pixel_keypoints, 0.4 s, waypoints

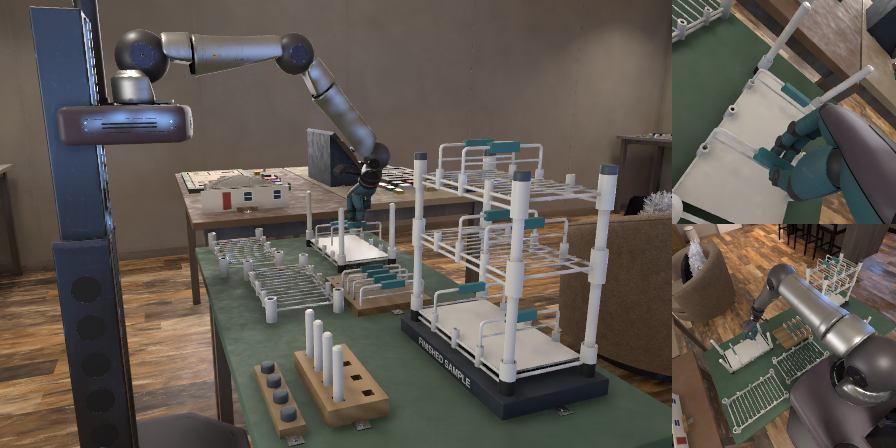R 62 -4 1562, 1 98 21, -34 -19 92, 8, tips 15 35 124, 24 57 126, 6 58 125, -10 42 57, -21 40 52. Base. Camera 481, -1 -97 -23

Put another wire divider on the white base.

R519441501520501504518499498t501510497i499495498m500496498r499499500l501500500 B500500500
